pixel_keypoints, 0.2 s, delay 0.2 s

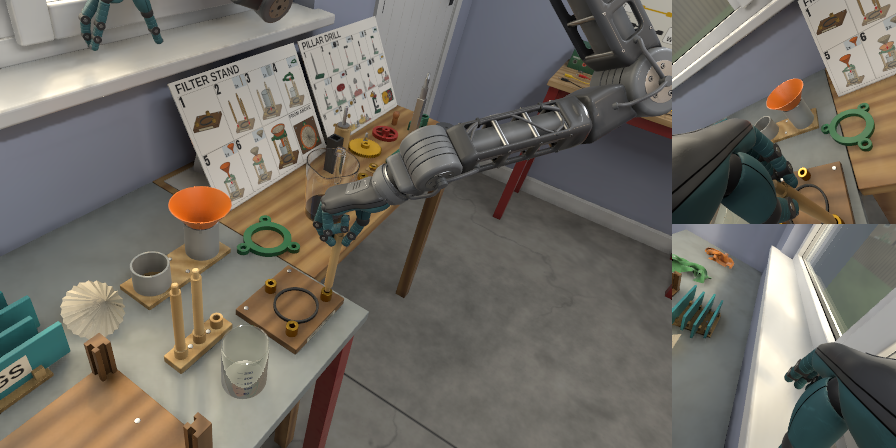R -391 -343 900, -14 77 62, -80 28 -53, 96, tips 15 -12 123, 21 106 124, 4 106 125, -13 107 122. L 5 23 827, -16 77 62, 97 24 -5, 8, tips 15 -35 124, 24 -58 125, 6 -57 126, -10 -43 57. Base. Camera 1489, 14 -77 -62

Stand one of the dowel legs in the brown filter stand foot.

L513438509507526507495523507t500493498i499506498m500503499r500500500
